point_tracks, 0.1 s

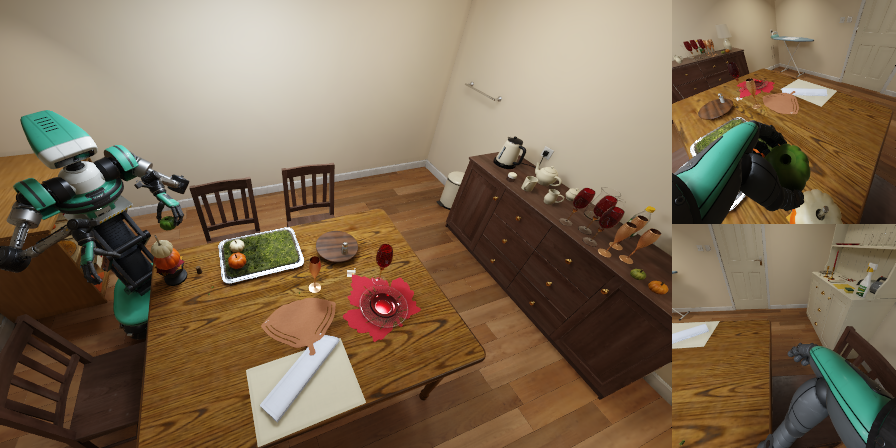R -976 192 1315, 54 64 55, -5 68 -73, 96, tips 15 -23 117, 21 117 118, 4 117 119, -13 118 115, -28 115 95. L -806 -10 1460, -14 97 19, -98 -16 10, 68, tips 15 -5 125, 21 -87 125, 4 -89 125, -13 -83 121, -27 -83 110. Base. Camera 1414, 5 -73 -68
0: (81.3, 251.1, 1.249)
1: (116.8, 257.2, 1.358)
2: (100.8, 278.3, 1.272)
3: (0.015, -0.023, 0.117)
4: (0.021, 0.117, 0.118)
5: (0.004, 0.117, 0.119)
6: (-0.013, 0.118, 0.115)
7: (-0.028, 0.115, 0.095)
10: (167.8, 196.1, 1.438)
11: (158.5, 219.4, 1.465)
12: (175.6, 222.3, 1.456)
13: (0.015, -0.005, 0.125)
14: (0.021, -0.087, 0.125)
15: (0.004, -0.089, 0.125)
16: (-0.013, -0.083, 0.121)
17: (-0.027, -0.083, 0.110)
base: (0.000, 0.000, 0.000)

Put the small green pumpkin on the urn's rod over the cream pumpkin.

0: (81.2, 251.2, 1.249)
1: (116.6, 257.2, 1.357)
2: (100.7, 278.3, 1.272)
4: (0.021, 0.117, 0.117)
10: (159.4, 198.0, 1.425)
11: (151.6, 221.8, 1.451)
12: (165.9, 224.2, 1.445)
13: (0.015, -0.019, 0.124)
14: (0.021, -0.077, 0.125)
15: (0.005, -0.084, 0.125)
16: (-0.013, -0.081, 0.121)
